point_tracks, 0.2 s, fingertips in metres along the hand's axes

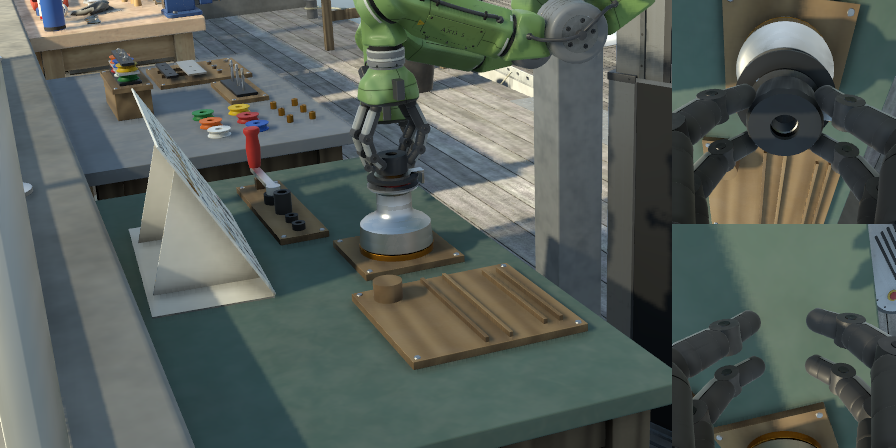R 98 -105 2046, 7 94 34, 100 -7 -1, 30, tips 18 -23 146, 18 23 146, -18 23 146, -18 -22 146. L 89 -109 1788, 7 94 34, 92 -19 34, 37, tips 19 27 146, 18 -26 147, -18 -26 146, -18 26 146. Base. Camera 686, -7 -94 -34
0: (384.2, 103.3, 2.005)
1: (374.6, 167.4, 2.047)
2: (401.3, 165.4, 2.046)
3 thumb: (0.018, -0.023, 0.146)
4 index: (0.018, 0.023, 0.146)
5 middle: (-0.018, 0.023, 0.146)
6 ring: (-0.018, -0.022, 0.146)
10: (386.4, 82.9, 1.747)
11: (406.2, 152.6, 1.798)
12: (374.2, 158.7, 1.778)
13 thumb: (0.019, 0.027, 0.146)
14 index: (0.018, -0.026, 0.147)
15 middle: (-0.018, -0.026, 0.146)
16 ring: (-0.018, 0.026, 0.146)
base: (0.000, 0.000, 0.000)

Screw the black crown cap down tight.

0: (384.3, 103.2, 2.005)
1: (374.6, 167.3, 2.047)
2: (401.3, 165.4, 2.046)
4 index: (0.018, 0.023, 0.147)
6 ring: (-0.018, -0.023, 0.146)
10: (386.3, 83.0, 1.747)
11: (401.5, 153.6, 1.795)
12: (378.9, 157.9, 1.781)
13 thumb: (0.019, 0.019, 0.145)
14 index: (0.018, -0.014, 0.144)
15 middle: (-0.018, -0.015, 0.143)
16 ring: (-0.018, 0.015, 0.143)
